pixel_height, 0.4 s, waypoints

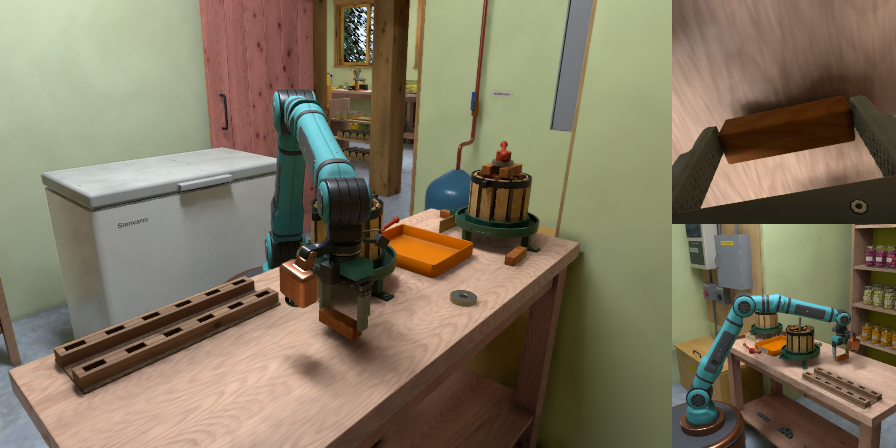R 14 452 801, 0 100 0, 69 1 -72, 93. Base. Camera 500, 0 32 95, 100 0 0

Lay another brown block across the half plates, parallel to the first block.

R339230190500497500490
